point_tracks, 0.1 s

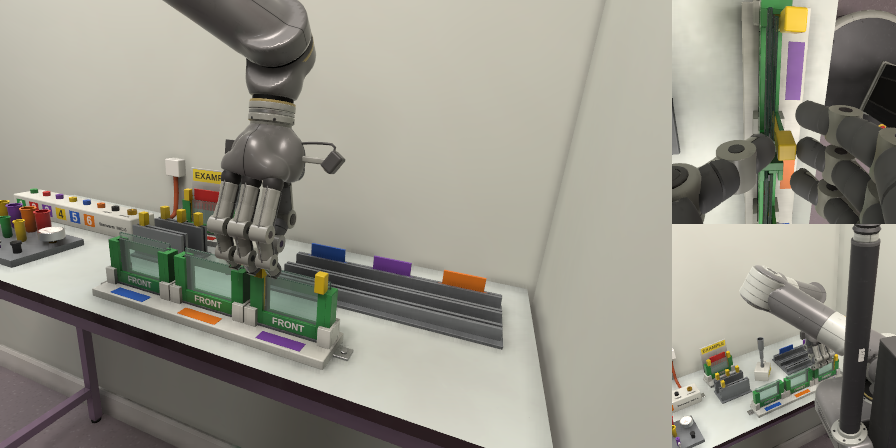R -103 43 536, -11 98 17, -36 13 -93, 15, tips 0 -19 174, 30 17 177, 0 19 178, -30 17 177. Camera 328, 7 -95 -30
0: (266.9, 166.8, 0.515)
1: (266.8, 252.0, 0.553)
2: (253.1, 257.2, 0.520)
3: (0.000, -0.019, 0.174)
4: (0.030, 0.017, 0.177)
5: (0.000, 0.019, 0.178)
6: (-0.030, 0.017, 0.177)

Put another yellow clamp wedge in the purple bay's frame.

0: (267.0, 166.9, 0.516)
1: (267.3, 251.9, 0.554)
2: (252.6, 257.4, 0.519)
3: (0.000, -0.020, 0.174)
4: (0.030, 0.018, 0.177)
5: (0.000, 0.020, 0.178)
